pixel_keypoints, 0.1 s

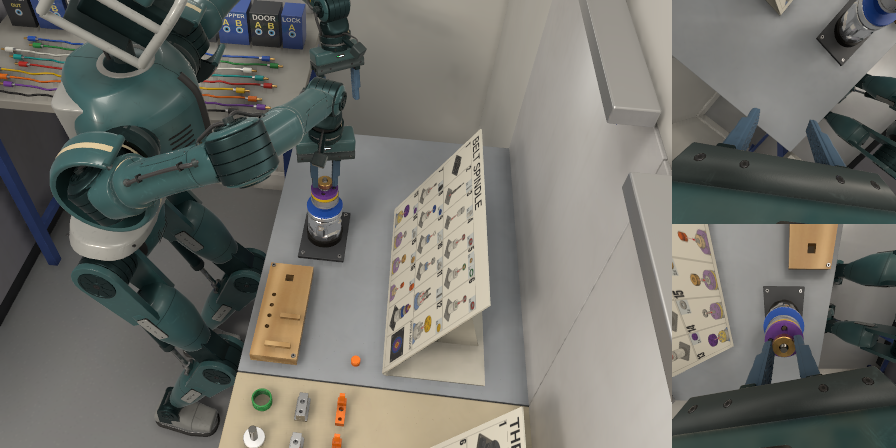R -22 -90 1299, -2 66 75, -99 8 -9, 29. L 10 -289 1467, 9 81 58, -92 28 -26, 66. Base. Camera 1103, 1 -65 -76

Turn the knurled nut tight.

R488366499498432499479434500 L499234500 B500500500
